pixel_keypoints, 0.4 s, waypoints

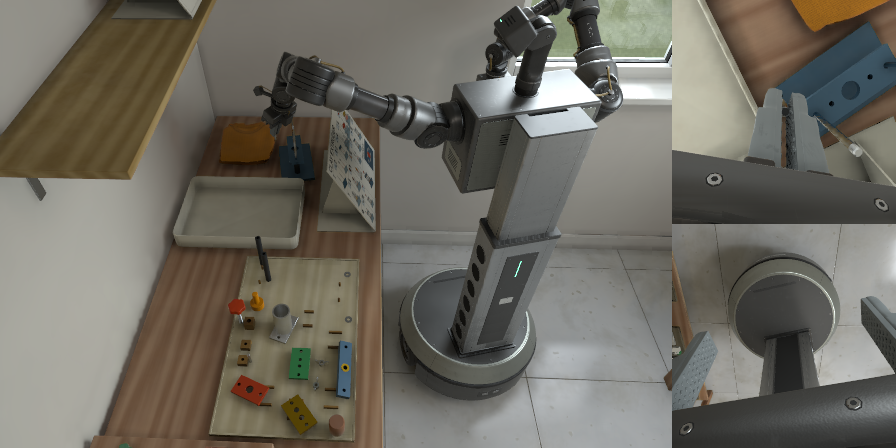R 542 -422 1840, 2 68 73, 98 -16 12, 110. L -203 -308 1711, -26 48 84, 64 -57 52, 6. Base. Camera 2063, -2 -68 -73

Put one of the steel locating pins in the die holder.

R657278500 L457318562455349559451351564 B500500500
